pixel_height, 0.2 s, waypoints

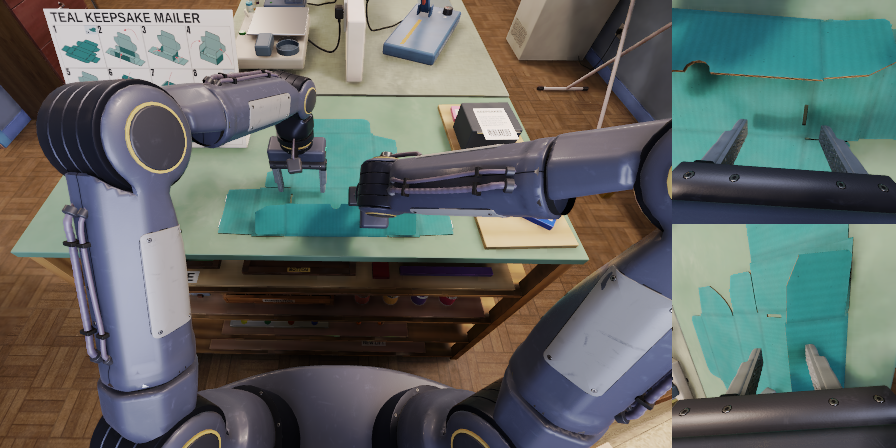R 68 520 429, 1 82 57, -2 57 -82, 49. L -77 545 494, 0 100 0, -100 0 3, 82. Base. Head 0 54. Camera 576, 0 81 58, 100 0 0

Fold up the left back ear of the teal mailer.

R368201051501500500501 L273163084501499500499 B500500500
